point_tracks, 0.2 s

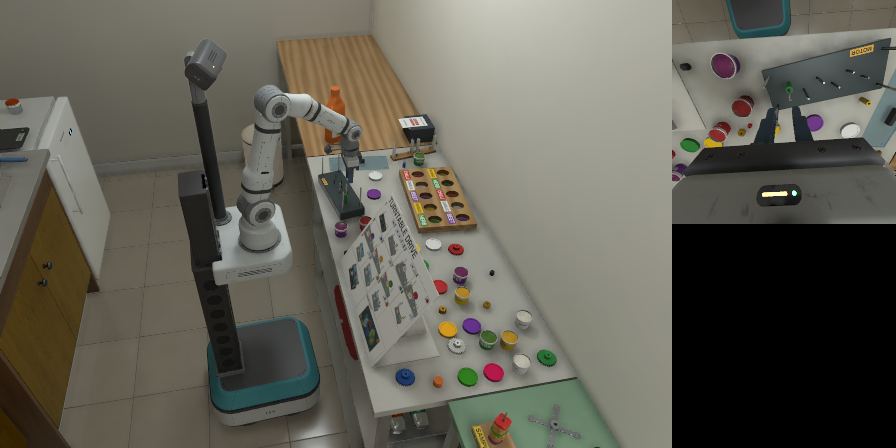R 54 -185 2106, 0 73 68, -22 -66 72, 23. Base. Camera 1462, 1 -74 -67
0: (349.0, 152.1, 2.024)
1: (349.7, 180.0, 2.090)
2: (347.2, 173.7, 2.121)
base: (0.000, 0.000, 0.000)

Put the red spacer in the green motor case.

0: (358.8, 154.7, 1.993)
1: (358.8, 183.3, 2.057)
2: (356.9, 176.2, 2.091)
